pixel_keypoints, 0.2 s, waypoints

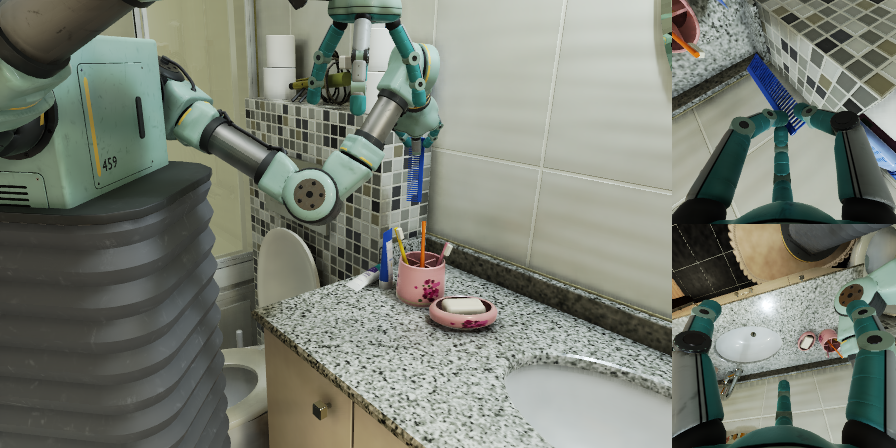R 35 -160 619, -1 95 32, 13 -32 94, 142, tips 0 -82 147, 71 41 147, -71 41 147. L 174 -168 1043, 18 42 89, -82 -43 37, 14, tips 0 21 147, 3 -1 144, -15 -13 147. Camera 506, 1 -95 -32

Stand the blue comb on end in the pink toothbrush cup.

R529157500521319500530304500 L589325501583383494590387499t500495498i500500500m503507498
